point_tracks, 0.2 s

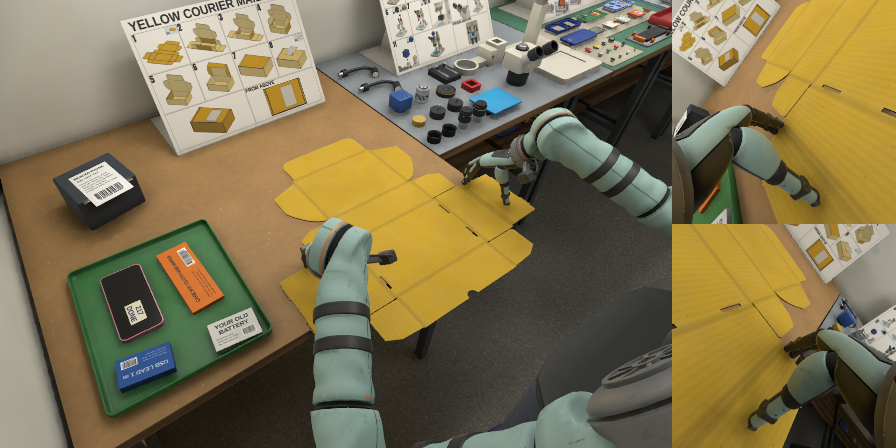R 319 -72 949, 3 72 70, -68 -49 54, 81, tips 13 -10 103, 18 89 104, 4 90 105. L -22 100 782, 2 72 69, 45 61 -65, 81, tips 13 10 103, 18 -89 104, 3 -90 105. Base. Camera 647, 0 -69 -72
0: (497.1, 141.6, 0.865)
1: (505.8, 200.2, 0.922)
2: (464.9, 178.8, 0.976)
3: (0.013, -0.010, 0.103)
4: (0.018, 0.089, 0.104)
5: (0.004, 0.090, 0.105)
10: (319.5, 231.2, 0.699)
11: (335.3, 300.6, 0.749)
12: (310.5, 260.7, 0.814)
13: (0.013, 0.010, 0.103)
14: (0.018, -0.089, 0.104)
15: (0.003, -0.090, 0.105)
base: (0.000, 0.000, 0.000)

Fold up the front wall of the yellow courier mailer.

0: (497.3, 139.8, 0.863)
1: (506.2, 198.6, 0.919)
2: (465.1, 177.4, 0.974)
5: (0.003, 0.089, 0.106)
10: (319.8, 227.6, 0.696)
11: (335.5, 297.8, 0.746)
12: (311.1, 258.0, 0.812)
15: (0.004, -0.088, 0.106)
